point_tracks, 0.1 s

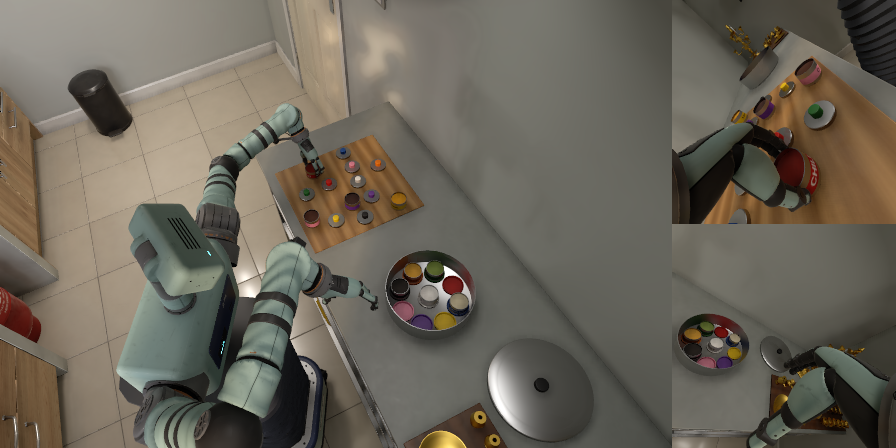R 27 162 937, 9 56 82, 99 2 -12, 81, tips 13 -10 103, 18 89 104, 3 90 105. L -84 -197 1590, 9 56 83, -69 -57 45, 48, tips 13 -8 105, 18 -68 106, 3 -68 105. Base. Camera 1232, -9 -56 -82
0: (343.9, 273.7, 0.838)
1: (324.3, 299.8, 0.943)
2: (372.3, 301.6, 0.931)
3: (0.013, -0.010, 0.103)
4: (0.018, 0.089, 0.104)
5: (0.003, 0.090, 0.105)
10: (306.6, 143.6, 1.490)
11: (305.1, 162.5, 1.605)
12: (317.8, 172.3, 1.574)
13: (0.013, -0.008, 0.105)
14: (0.018, -0.068, 0.106)
15: (0.003, -0.068, 0.105)
base: (0.000, 0.000, 0.000)

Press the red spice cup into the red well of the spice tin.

0: (343.8, 273.6, 0.838)
1: (324.3, 299.8, 0.943)
2: (372.3, 301.6, 0.931)
10: (306.7, 143.6, 1.491)
11: (306.6, 163.6, 1.602)
12: (316.4, 171.2, 1.578)
13: (0.014, -0.017, 0.104)
14: (0.018, -0.063, 0.105)
15: (0.004, -0.066, 0.105)
